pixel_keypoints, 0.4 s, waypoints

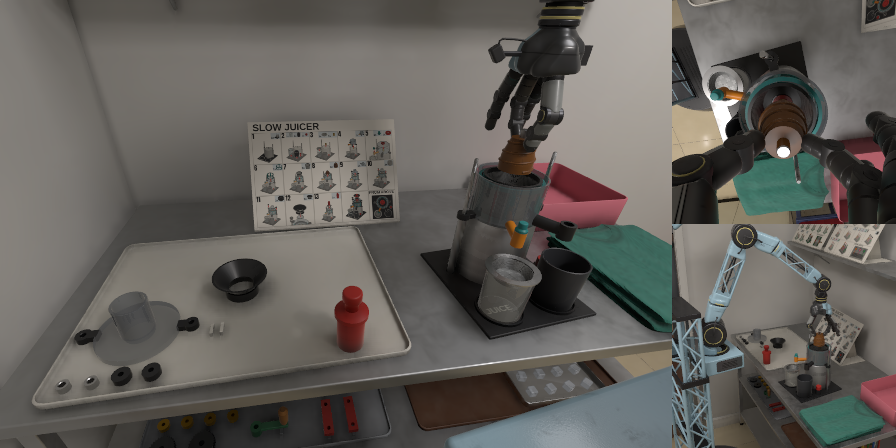R 360 -171 641, -1 86 52, 4 -52 86, 36, tips 0 -32 175, 30 94 176, 0 28 178, -30 95 176. Camera 500, 1 -86 -51

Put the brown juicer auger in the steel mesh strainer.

R703281517687385527678375506t500512496i500500500m500482494r500500500
